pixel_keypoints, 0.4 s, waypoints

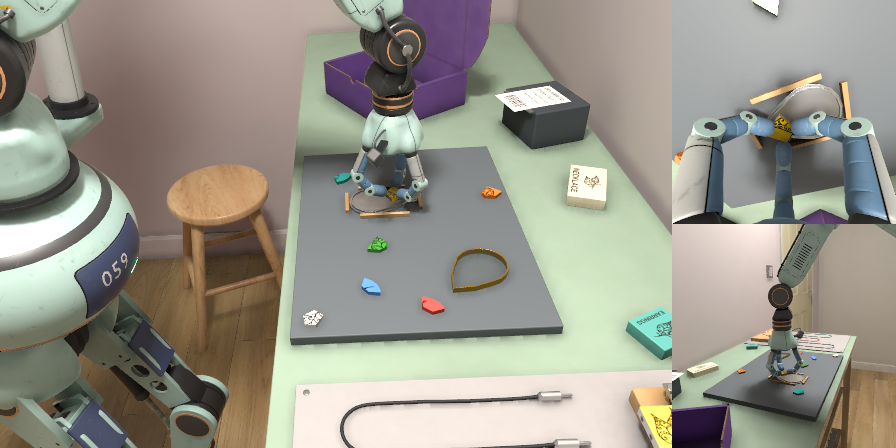R 92 -50 976, 6 81 59, -63 -42 65, 22, tips 0 -20 133, 16 8 133, -16 9 132. Base. Camera 570, -6 -81 -59

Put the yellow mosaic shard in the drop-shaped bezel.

R554354504561459506549449497t500503498i494498497m507498496
